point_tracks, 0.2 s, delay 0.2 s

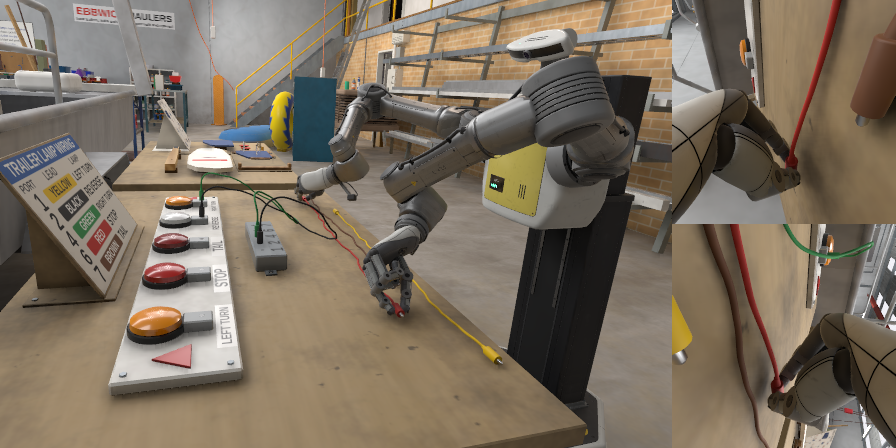R -106 -88 1496, -30 33 90, -94 4 -33, 1, tips 16 37 134, 17 62 136, 7 48 73, -11 45 65. L 103 139 770, 17 80 -58, 96 -1 27, 1, tips 16 -37 135, 19 -61 136, 7 -47 72, -11 -44 64. Base. Camera 370, 5 -96 -29
0: (312.4, 181.9, 1.389)
1: (306.4, 196.7, 1.500)
2: (300.3, 196.8, 1.493)
3: (0.016, 0.037, 0.134)
4: (0.017, 0.062, 0.136)
5: (0.007, 0.048, 0.073)
6: (-0.011, 0.045, 0.065)
10: (379.3, 246.2, 0.839)
11: (400.8, 303.7, 0.772)
12: (389.7, 304.4, 0.767)
13: (0.016, -0.037, 0.135)
14: (0.019, -0.061, 0.136)
15: (0.007, -0.047, 0.072)
16: (-0.011, -0.044, 0.064)
base: (0.000, 0.000, 0.000)

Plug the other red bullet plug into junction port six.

0: (314.2, 159.3, 1.365)
1: (309.1, 182.2, 1.467)
2: (303.1, 182.0, 1.461)
3: (0.017, 0.049, 0.131)
4: (0.019, 0.049, 0.132)
5: (0.007, 0.048, 0.068)
6: (-0.011, 0.046, 0.061)
10: (370.1, 210.9, 0.809)
11: (387.5, 273.5, 0.762)
12: (377.0, 273.6, 0.755)
13: (0.017, -0.047, 0.132)
14: (0.018, -0.051, 0.132)
15: (0.007, -0.048, 0.068)
16: (-0.011, -0.046, 0.060)
